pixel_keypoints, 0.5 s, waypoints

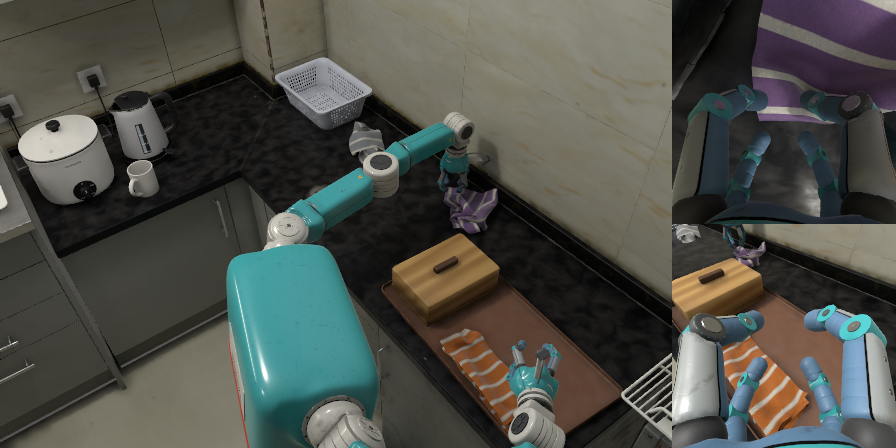R 387 261 1203, 25 -43 87, 67 72 16, 47, tips 0 -30 123, 31 0 123, 0 31 123, -30 0 123. L 357 -119 1866, 6 72 69, 54 56 -63, 40, tips 0 27 123, 26 0 123, 0 -27 123, -27 0 123. Base. Camera 1259, -7 -72 -69

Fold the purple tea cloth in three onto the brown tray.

R696757500682676500705714500t500500500i500500500m500500500r500500500 L618403508623456507609439510t500500500i500500500m500500500r500500500 B500500500
